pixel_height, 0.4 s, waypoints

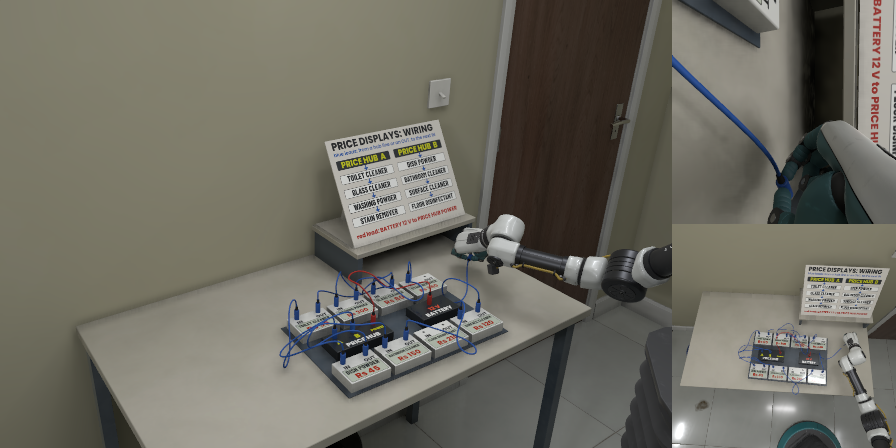R 401 869 1644, 24 76 61, -93 0 36, 1, tips 17 34 106, 18 57 108, 7 43 67, -9 40 59, -21 40 54. Base. Camera 899, 1 42 91, 100 -2 0

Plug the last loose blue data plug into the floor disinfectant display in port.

R469252048499501500499t500504498i501496498m500501496r500500499l500501498 B500500500
